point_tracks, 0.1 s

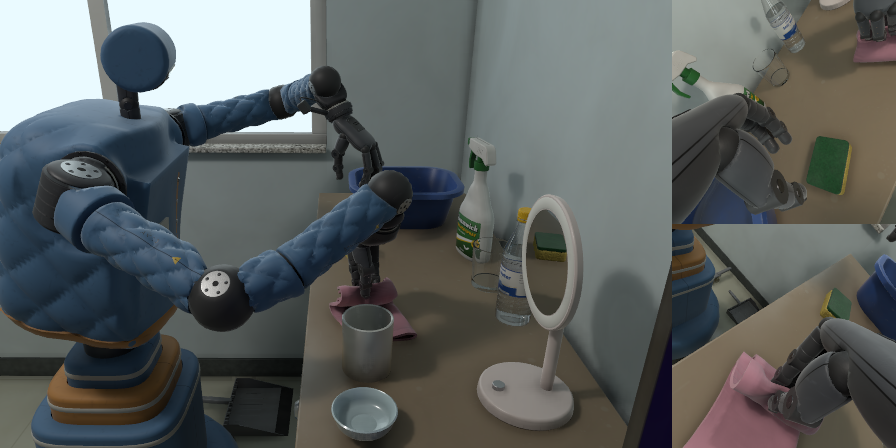R 47 116 978, 3 97 25, -24 -24 94, 2, tips 15 30 124, 24 48 124, 6 50 125, -13 48 121. L 37 -107 1218, -11 89 44, -87 -30 40, 47, tips 17 -15 124, 26 -78 124, 6 -79 124, -15 -78 121. Camera 536, 0 -93 -38
0: (359.9, 222.6, 0.948)
1: (362.6, 288.1, 0.967)
2: (359.1, 283.8, 0.988)
3: (0.015, 0.030, 0.124)
4: (0.024, 0.048, 0.124)
5: (0.006, 0.050, 0.125)
6: (-0.013, 0.048, 0.121)
10: (357.7, 125.1, 1.166)
11: (338.5, 172.4, 1.231)
12: (364.2, 180.1, 1.205)
13: (0.017, -0.015, 0.124)
14: (0.026, -0.078, 0.124)
15: (0.006, -0.079, 0.124)
16: (-0.015, -0.078, 0.121)

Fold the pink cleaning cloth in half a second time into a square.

0: (361.4, 233.0, 0.943)
1: (364.4, 299.0, 0.959)
2: (361.3, 295.3, 0.978)
3: (0.022, 0.073, 0.104)
4: (0.022, 0.025, 0.113)
5: (0.006, 0.036, 0.118)
6: (-0.012, 0.048, 0.121)
10: (357.8, 125.2, 1.166)
11: (338.6, 172.5, 1.231)
12: (364.2, 180.2, 1.205)
13: (0.017, -0.016, 0.124)
15: (0.006, -0.078, 0.124)
